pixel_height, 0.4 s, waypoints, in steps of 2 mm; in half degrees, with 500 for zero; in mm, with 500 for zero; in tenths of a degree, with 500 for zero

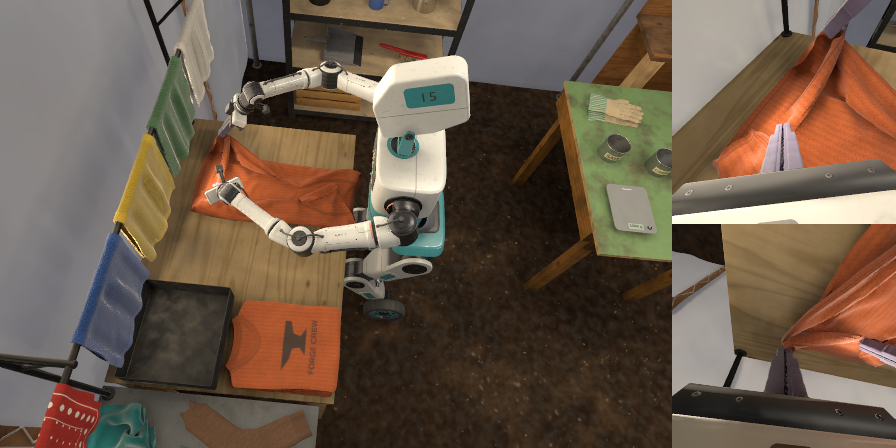R -362 1408 1103, -55 83 -3, 5 0 -100, 2. L -371 1483 905, -37 74 56, 84 0 55, 2. Base. Camera 2304, 5 89 45, 100 -6 0

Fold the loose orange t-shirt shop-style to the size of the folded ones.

R221132448500500500498 L217185409500500500498
